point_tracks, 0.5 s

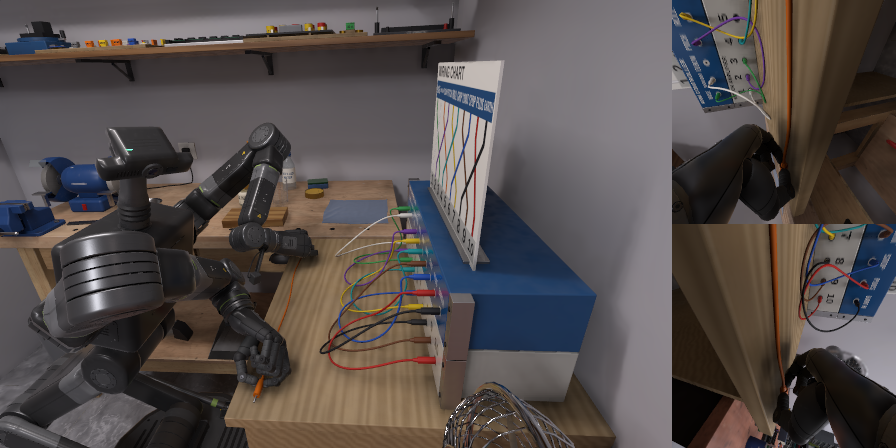R -134 289 615, -5 87 -50, 99 -1 -11, 0, tips 18 36 105, 19 58 107, 6 43 72, -9 40 64, -22 39 58. L -99 88 1063, 11 20 97, -99 0 12, 0, tips 17 -36 105, 18 -58 108, 7 -44 72, -10 -40 64, -21 -39 58. Base. Camera 513, -4 -91 -41
0: (268.0, 319.7, 0.675)
1: (252.7, 388.3, 0.616)
2: (263.9, 388.8, 0.614)
3: (0.018, 0.036, 0.105)
4: (0.019, 0.058, 0.107)
5: (0.006, 0.043, 0.072)
6: (-0.009, 0.040, 0.064)
7: (-0.022, 0.039, 0.058)
10: (293.2, 246.7, 0.947)
11: (299.0, 252.1, 1.064)
12: (305.6, 252.1, 1.062)
13: (0.017, -0.036, 0.105)
14: (0.018, -0.058, 0.108)
15: (0.007, -0.044, 0.072)
16: (-0.010, -0.040, 0.064)
17: (-0.021, -0.039, 0.058)
base: (0.000, 0.000, 0.000)

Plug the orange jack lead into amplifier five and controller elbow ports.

0: (267.9, 320.6, 0.676)
1: (252.4, 389.1, 0.617)
2: (263.5, 389.7, 0.615)
3: (0.020, 0.055, 0.094)
4: (0.022, 0.038, 0.095)
5: (0.006, 0.043, 0.066)
6: (-0.010, 0.040, 0.058)
7: (-0.021, 0.040, 0.054)
10: (293.1, 247.4, 0.947)
11: (298.8, 252.7, 1.065)
12: (305.3, 252.8, 1.063)
13: (0.020, -0.054, 0.093)
14: (0.023, -0.039, 0.095)
15: (0.007, -0.044, 0.066)
16: (-0.010, -0.040, 0.059)
17: (-0.021, -0.040, 0.053)
base: (0.000, 0.000, -0.001)
